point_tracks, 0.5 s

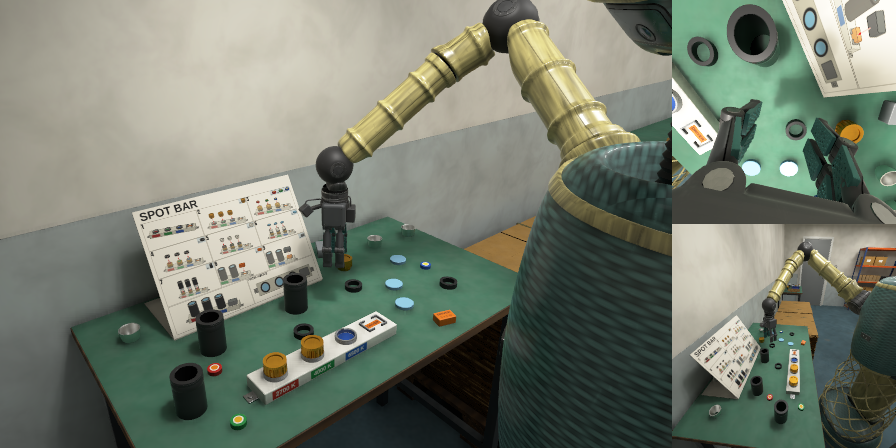R -2 75 1236, 1 91 41, 10 -41 91, 66. Base. Camera 1496, 0 -91 -41
0: (333.9, 208.5, 1.187)
1: (332.4, 261.3, 1.197)
2: (335.9, 245.3, 1.276)
base: (0.000, 0.000, 0.000)

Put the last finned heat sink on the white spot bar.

0: (341.3, 196.9, 1.299)
1: (339.9, 245.2, 1.310)
2: (342.8, 231.2, 1.388)
